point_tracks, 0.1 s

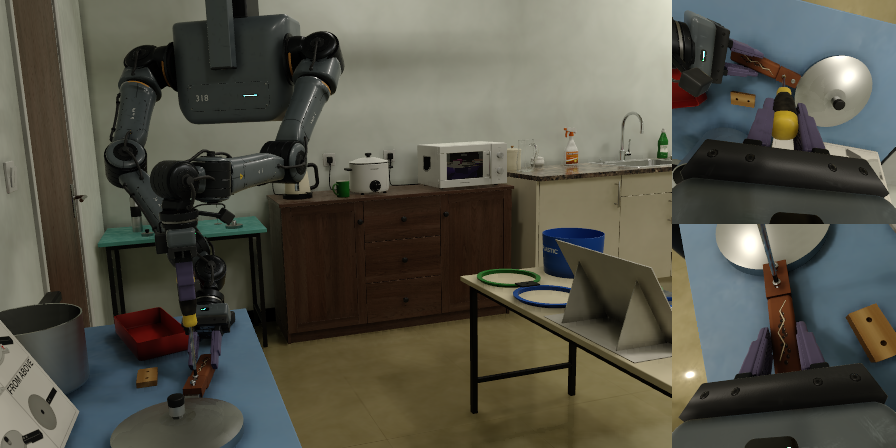R -272 283 1231, 6 82 -58, -100 5 -3, 34. L -279 125 1121, 5 98 18, 26 16 -95, 29. Base. Camera 513, -4 -98 -17
0: (206.4, 308.4, 1.300)
1: (215.8, 360.2, 1.232)
2: (189.3, 361.7, 1.230)
10: (179.2, 226.8, 1.100)
11: (186.1, 293.4, 1.098)
12: (185.5, 286.4, 1.144)
base: (0.000, 0.000, 0.000)

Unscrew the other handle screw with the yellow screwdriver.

0: (206.3, 308.3, 1.300)
1: (207.5, 360.6, 1.231)
2: (197.7, 361.2, 1.231)
10: (180.1, 227.9, 1.100)
11: (188.6, 291.9, 1.114)
12: (183.2, 290.0, 1.128)
